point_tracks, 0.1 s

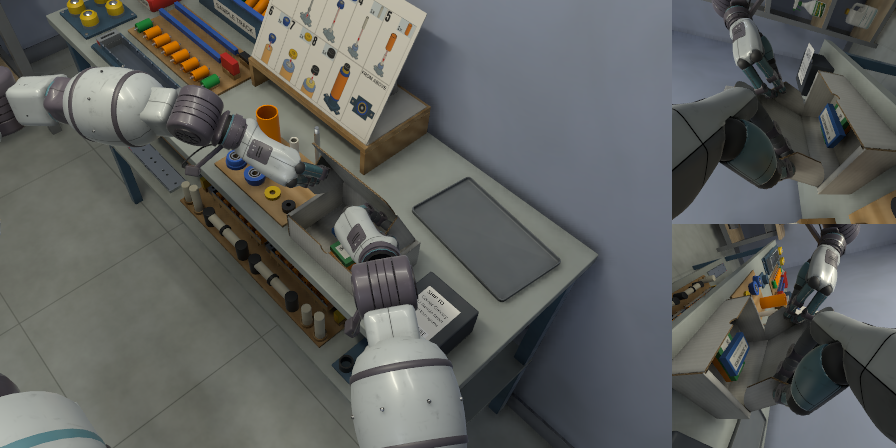R 82 17 1099, 46 -3 89, -64 -70 31, 0, tips 21 40 153, 30 58 153, 6 61 154. L -42 -94 1185, 61 11 79, -68 -44 59, 0, tips 21 -41 153, 29 -59 154, 6 -62 154. Base. Camera 1895, 0 -61 -79
0: (351.8, 235.6, 0.993)
1: (384.6, 236.4, 1.096)
2: (377.2, 228.5, 1.102)
3: (0.021, 0.040, 0.153)
4: (0.030, 0.058, 0.153)
5: (0.006, 0.061, 0.154)
10: (270.3, 162.4, 1.091)
11: (309.9, 172.2, 1.191)
12: (316.6, 176.3, 1.179)
13: (0.021, -0.041, 0.153)
14: (0.029, -0.059, 0.154)
15: (0.006, -0.062, 0.154)
base: (0.000, 0.000, 0.000)

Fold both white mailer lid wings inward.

0: (341.9, 256.2, 1.013)
1: (379.7, 247.5, 1.111)
2: (372.2, 239.8, 1.116)
3: (0.023, 0.050, 0.150)
4: (0.029, 0.054, 0.151)
5: (0.006, 0.057, 0.152)
10: (262.2, 183.0, 1.113)
11: (305.8, 183.5, 1.207)
12: (312.3, 187.9, 1.195)
13: (0.023, -0.054, 0.150)
14: (0.029, -0.054, 0.152)
15: (0.007, -0.057, 0.152)
